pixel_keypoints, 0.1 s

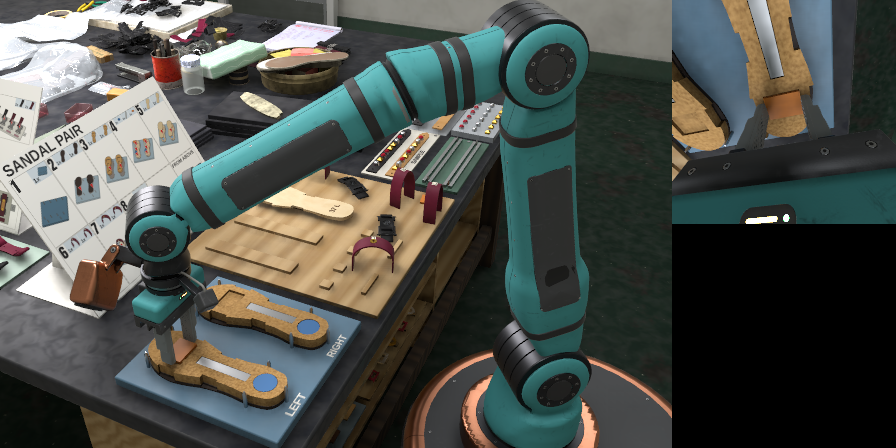R -241 185 1081, 0 83 56, -44 50 -74, 43. Camera 805, -1 -83 -55

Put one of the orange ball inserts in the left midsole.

R333590502354663500331699504
